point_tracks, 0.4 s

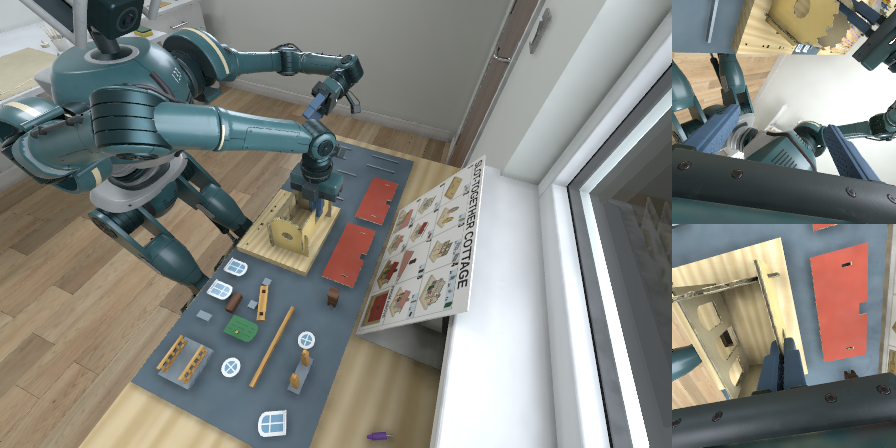R -48 -33 749, -5 64 77, 93 32 -21, 3. L -82 -287 844, -60 79 -14, 14 -6 -99, 100. Base. Camera 679, 5 -65 -76
0: (315.7, 172.9, 0.657)
1: (311.7, 208.3, 0.752)
2: (320.0, 211.1, 0.747)
10: (331.7, 90.2, 0.861)
11: (307.0, 111.9, 0.785)
12: (305.1, 129.0, 0.904)
base: (0.000, 0.000, 0.000)

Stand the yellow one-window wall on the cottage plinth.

0: (315.7, 176.7, 0.666)
1: (312.2, 211.4, 0.760)
2: (319.4, 213.9, 0.756)
